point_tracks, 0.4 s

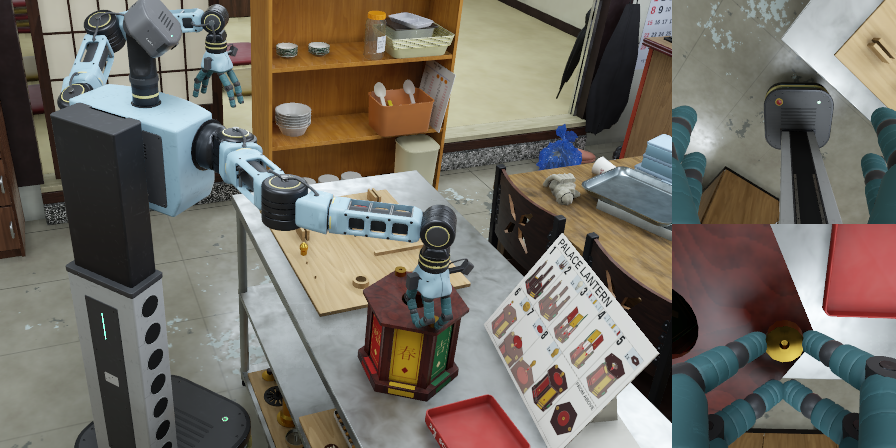R 182 195 1469, -5 86 51, 39 49 -78, 20, tips 18 -18 130, 19 18 131, -19 5 126, -19 -7 127. L -339 -367 2078, -5 86 51, 87 29 -40, 112, tips 19 66 131, 19 -66 131, -19 -66 131, -19 66 131. Base. Camera 1126, 5 -86 -52
0: (431.5, 270.5, 1.407)
1: (420.0, 313.5, 1.484)
2: (429.6, 325.0, 1.453)
3: (0.018, -0.018, 0.130)
4: (0.019, 0.018, 0.131)
5: (-0.019, 0.005, 0.126)
6: (-0.019, -0.007, 0.127)
10: (215.5, 54.3, 2.016)
11: (235.7, 100.2, 2.052)
12: (198.7, 90.2, 2.104)
13: (0.019, 0.066, 0.131)
14: (0.019, -0.066, 0.131)
15: (-0.019, -0.066, 0.131)
16: (-0.019, 0.066, 0.131)
base: (0.000, 0.000, 0.000)

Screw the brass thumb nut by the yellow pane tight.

0: (431.9, 265.0, 1.423)
1: (428.4, 310.5, 1.493)
2: (421.9, 316.2, 1.476)
3: (0.018, -0.006, 0.126)
4: (0.019, -0.003, 0.123)
5: (-0.019, -0.001, 0.123)
6: (-0.019, -0.001, 0.124)
10: (215.4, 54.2, 2.016)
11: (235.7, 100.1, 2.052)
12: (198.7, 90.1, 2.104)
